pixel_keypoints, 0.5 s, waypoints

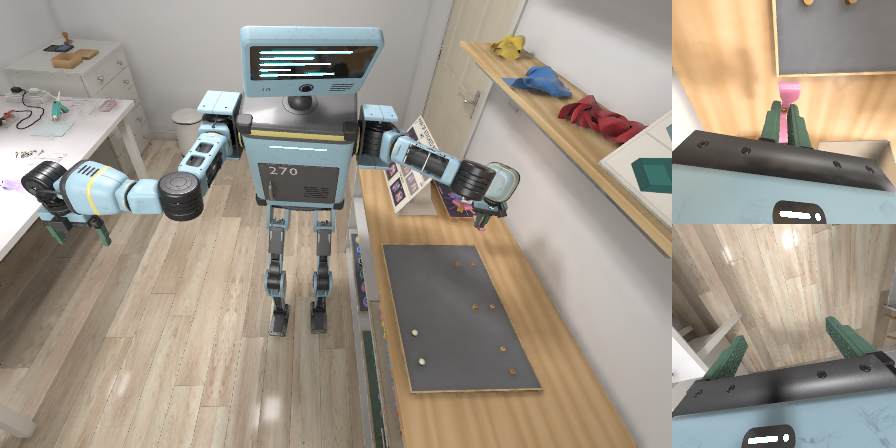R -705 45 947, -8 72 69, 100 5 6, 110. L 559 2 1317, -9 72 69, -98 -20 9, 11. Base. Camera 969, 8 -72 -69

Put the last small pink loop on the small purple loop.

R230474500 L643419608630452602634455601
